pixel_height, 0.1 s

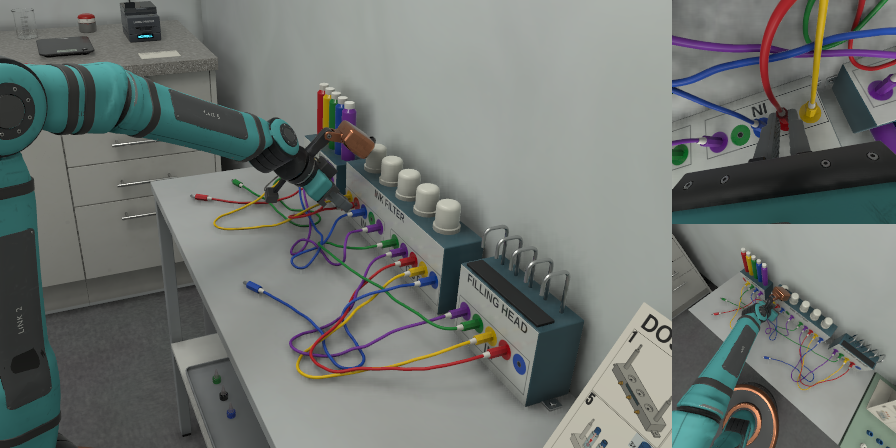R 27 641 1318, 62 69 36, -39 -11 91, 13. Camera 710, 1 46 89, 100 -2 0

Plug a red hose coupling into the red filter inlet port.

R349201070497500496487
